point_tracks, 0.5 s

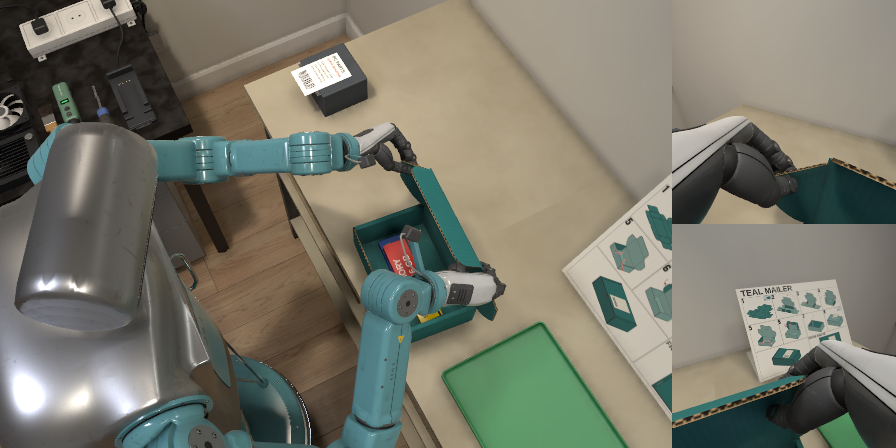R 233 75 1101, 27 -23 94, 94 28 -20, 11, tips 15 35 124, 21 54 126, 4 67 126. L 134 -106 1202, 68 51 53, -31 85 -42, 0, tips 13 -40 123, 21 -50 125, 2 -55 125. Base. Camera 1209, -6 -46 -89
0: (468.8, 291.0, 0.989)
1: (465.5, 265.0, 1.104)
2: (483.5, 270.5, 1.098)
3: (0.015, 0.035, 0.124)
4: (0.021, 0.054, 0.126)
5: (0.004, 0.067, 0.126)
10: (365.3, 126.6, 1.139)
11: (407.1, 169.6, 1.198)
12: (410.0, 160.6, 1.206)
13: (0.013, -0.040, 0.123)
14: (0.021, -0.050, 0.125)
15: (0.002, -0.055, 0.125)
base: (0.000, 0.000, 0.000)

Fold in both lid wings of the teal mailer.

0: (451.8, 307.9, 0.980)
1: (452.3, 280.8, 1.096)
2: (470.6, 287.2, 1.089)
3: (0.014, 0.034, 0.125)
4: (0.021, 0.056, 0.126)
5: (0.004, 0.068, 0.126)
10: (352.5, 142.0, 1.130)
11: (393.4, 187.7, 1.186)
12: (397.3, 178.5, 1.195)
13: (0.013, -0.039, 0.123)
14: (0.021, -0.051, 0.125)
15: (0.002, -0.056, 0.125)
